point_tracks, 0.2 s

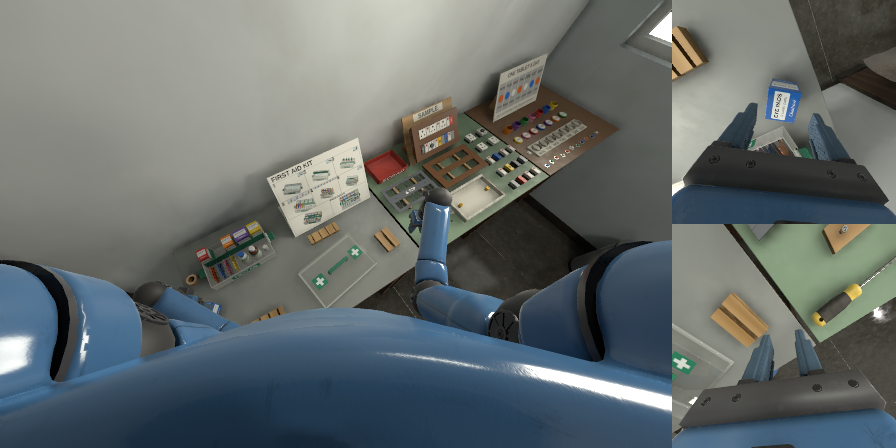R 326 20 913, 0 45 89, 100 -6 3, 32. L -483 292 783, -1 47 88, -99 -9 4, 72. Base. Camera 938, 0 -47 -88
0: (425.6, 213.8, 0.805)
1: (408.6, 228.4, 0.912)
2: (421.2, 227.6, 0.914)
10: (175.5, 301.1, 0.677)
11: (184.1, 305.2, 0.785)
12: (209.6, 308.0, 0.781)
base: (0.000, 0.000, 0.000)

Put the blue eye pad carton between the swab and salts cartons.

0: (425.6, 213.7, 0.806)
1: (408.6, 228.4, 0.912)
2: (421.1, 227.6, 0.914)
10: (175.5, 301.1, 0.677)
11: (184.1, 305.2, 0.785)
12: (209.6, 308.1, 0.781)
